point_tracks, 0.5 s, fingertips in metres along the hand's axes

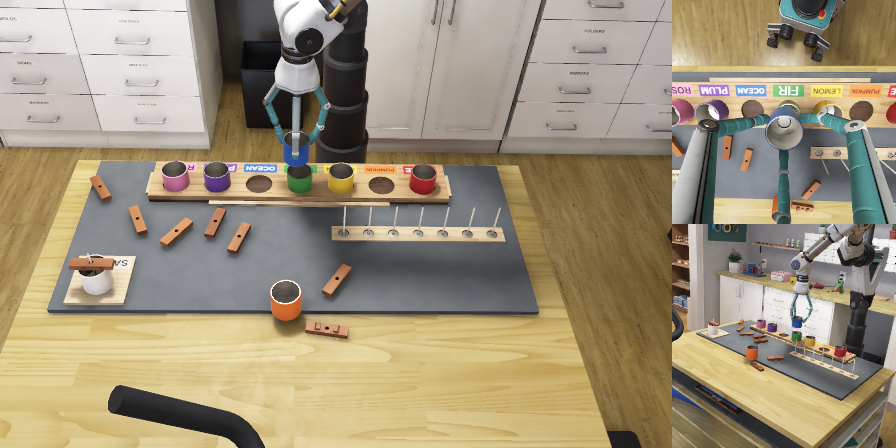R -81 -163 1281, -6 69 72, 88 38 -29, 50, tips 0 -31 199, 28 16 199, -27 15 199. Base. Camera 1818, 3 -69 -72
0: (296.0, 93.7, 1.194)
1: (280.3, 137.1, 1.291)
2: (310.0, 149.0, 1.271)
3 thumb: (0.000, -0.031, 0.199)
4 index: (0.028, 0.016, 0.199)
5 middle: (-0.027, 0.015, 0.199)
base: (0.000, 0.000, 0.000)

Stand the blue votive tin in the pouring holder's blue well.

0: (252.7, 115.4, 1.224)
1: (245.0, 157.8, 1.320)
2: (267.4, 166.8, 1.302)
3 thumb: (0.000, -0.027, 0.198)
4 index: (0.021, 0.012, 0.198)
5 middle: (-0.021, 0.012, 0.198)
